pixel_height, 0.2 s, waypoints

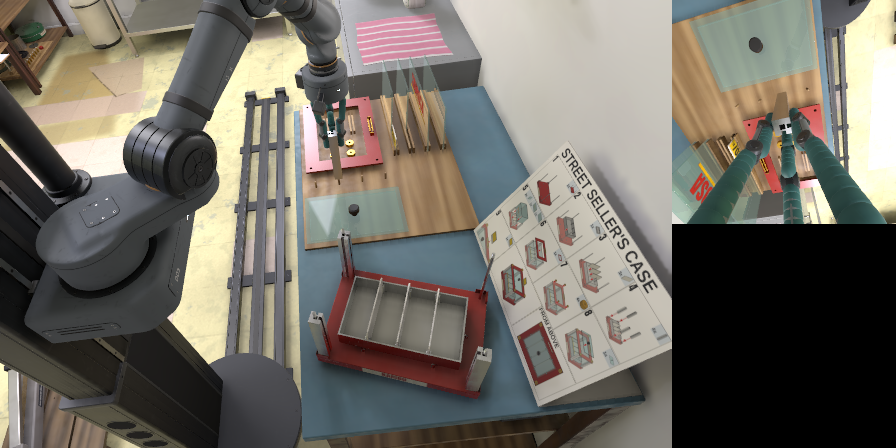R -80 712 855, 0 100 0, -83 0 -55, 26. Base. Camera 875, -8 77 63, 99 10 0

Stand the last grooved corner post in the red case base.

R335136177500515500475 B500500500
